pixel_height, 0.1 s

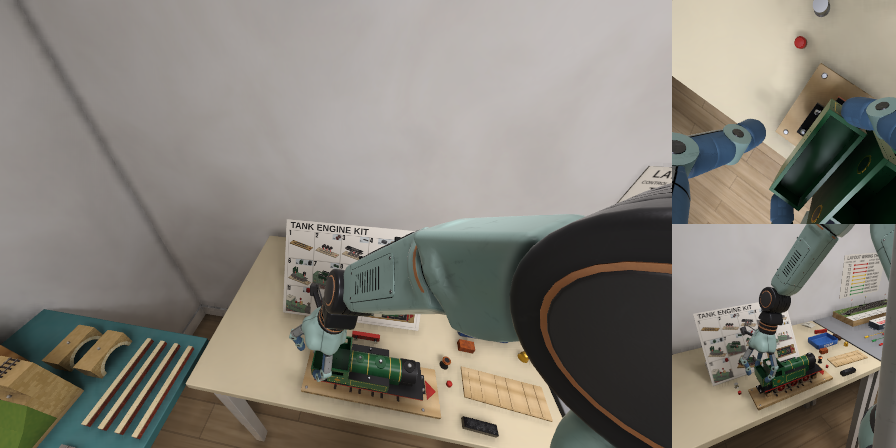R -57 587 263, -32 95 5, 93 33 -15, 67, tips 0 -23 147, 45 24 147, -45 24 146. Base. Camera 716, 0 63 78, 100 0 0

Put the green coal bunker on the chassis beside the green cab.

R312349125500500499485t500500500i492499500m507499499 B500500500
